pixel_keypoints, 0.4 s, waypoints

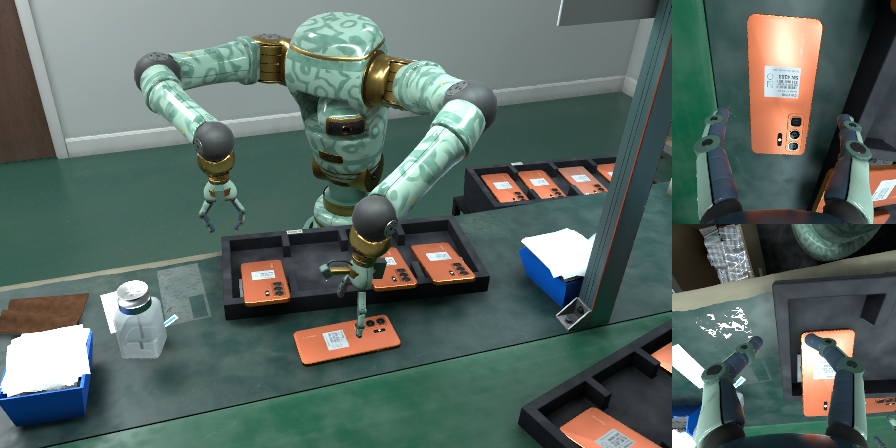R -205 5 1168, 0 84 55, 99 -9 14, 34, tips 0 -23 97, 0 22 97. L 22 138 1006, -20 85 49, -28 -53 80, 83, tips 0 50 96, 0 -49 97. Camera 729, 0 -84 -55

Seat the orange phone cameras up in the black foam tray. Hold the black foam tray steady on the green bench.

R382420502372508502404504502t500500500i500501500 L529543501503606500522669500
